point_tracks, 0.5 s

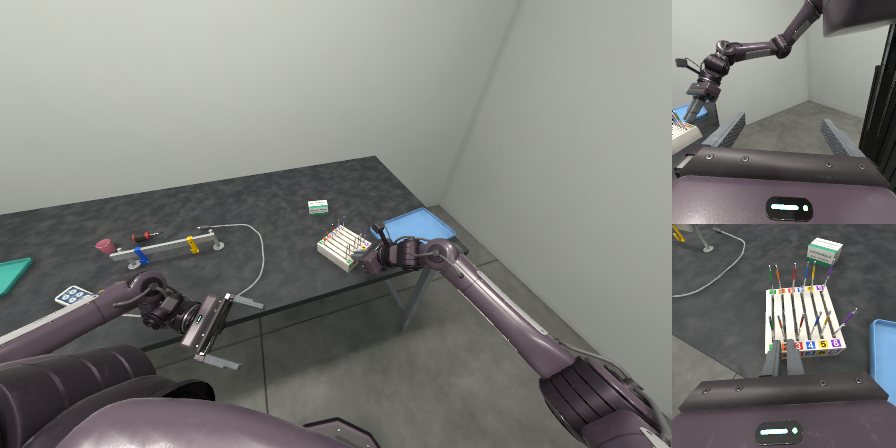R 66 101 719, -57 12 81, 66 -51 55, 7. L -193 242 492, 97 21 -12, -24 81 -54, 110. Camera 632, 0 -73 -68
0: (383.4, 254.3, 0.622)
1: (352.8, 257.1, 0.712)
2: (358.0, 252.1, 0.727)
10: (198.1, 319.0, 0.507)
11: (232.7, 367.3, 0.457)
12: (259.5, 303.5, 0.527)

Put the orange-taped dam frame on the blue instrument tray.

0: (380.5, 252.0, 0.627)
1: (350.3, 255.4, 0.716)
2: (355.8, 250.3, 0.732)
10: (198.1, 319.0, 0.507)
11: (232.8, 367.2, 0.458)
12: (259.5, 303.5, 0.527)
